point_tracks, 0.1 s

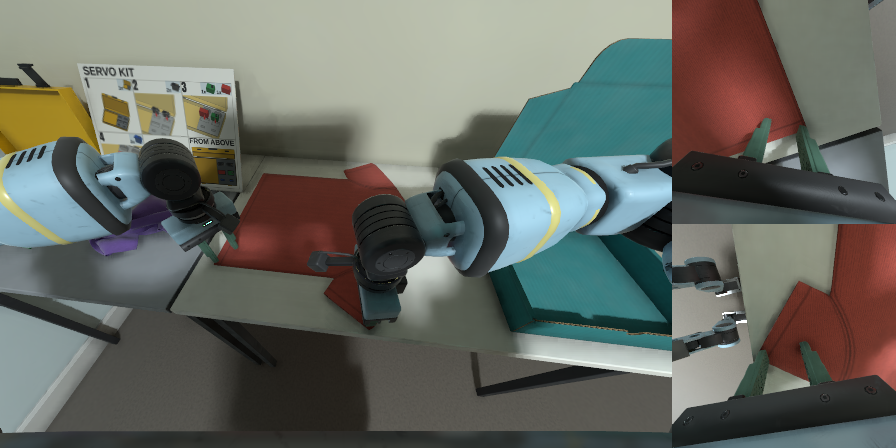R 59 150 413, 1 66 75, -8 -75 66, 44. L -246 56 488, -1 66 75, -68 55 -49, 36. Base. Head 0 49. Camera 425, 0 -66 -75
0: (375.0, 272.2, 0.323)
1: (369.9, 322.8, 0.391)
2: (364.0, 288.3, 0.434)
10: (197.0, 210.3, 0.398)
11: (210.1, 256.9, 0.475)
12: (233.8, 241.1, 0.502)
base: (0.000, 0.000, 0.000)
head: (0.000, 0.850)

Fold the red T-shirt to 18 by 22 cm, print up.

0: (374.7, 273.2, 0.325)
1: (369.7, 323.4, 0.394)
2: (363.9, 289.0, 0.436)
10: (197.4, 211.9, 0.401)
11: (210.4, 257.9, 0.478)
12: (234.0, 242.2, 0.505)
